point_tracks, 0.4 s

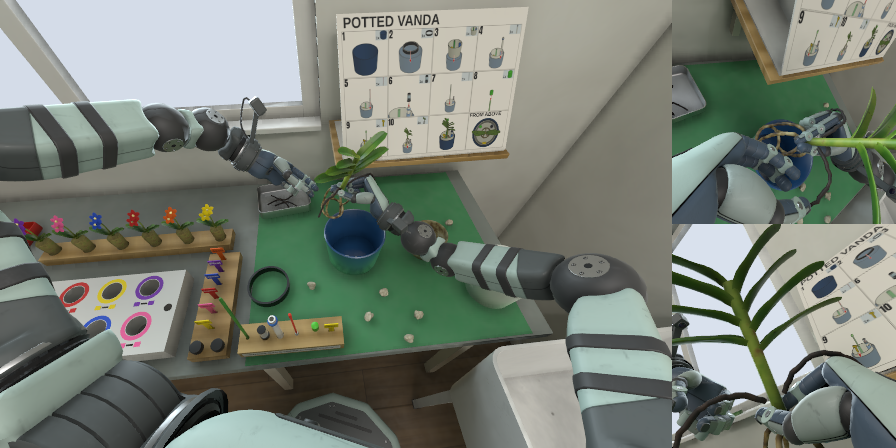R 0 -76 578, -100 -5 5, 6 -97 25, 0, tips 21 33 105, 14 40 105, 5 38 53, -9 37 47. L -54 -68 526, 78 61 -14, -22 5 -97, 15, tips 12 -26 105, 20 -54 106, 5 -53 106, -8 -34 55. Base. Head 15 51. Camera 1445, 0 -62 -78
0: (391.3, 189.9, 0.572)
1: (334.8, 191.9, 0.576)
2: (335.4, 183.2, 0.581)
3: (0.021, 0.033, 0.105)
4: (0.014, 0.040, 0.105)
5: (0.005, 0.038, 0.053)
6: (-0.009, 0.037, 0.047)
10: (262.4, 153.0, 0.543)
11: (304.7, 187.6, 0.509)
12: (310.4, 189.0, 0.544)
13: (0.012, -0.026, 0.105)
14: (0.020, -0.054, 0.106)
15: (0.005, -0.053, 0.106)
16: (-0.008, -0.034, 0.055)
base: (0.000, 0.000, 0.000)
head: (0.255, 0.895)

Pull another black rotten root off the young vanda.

0: (390.8, 189.9, 0.572)
1: (334.3, 191.9, 0.575)
2: (334.8, 183.2, 0.580)
3: (0.017, 0.043, 0.102)
4: (0.016, 0.030, 0.100)
6: (-0.008, 0.036, 0.047)
10: (262.4, 153.3, 0.543)
11: (304.8, 188.2, 0.509)
12: (310.6, 189.3, 0.544)
13: (0.012, -0.025, 0.105)
14: (0.021, -0.053, 0.106)
15: (0.005, -0.053, 0.105)
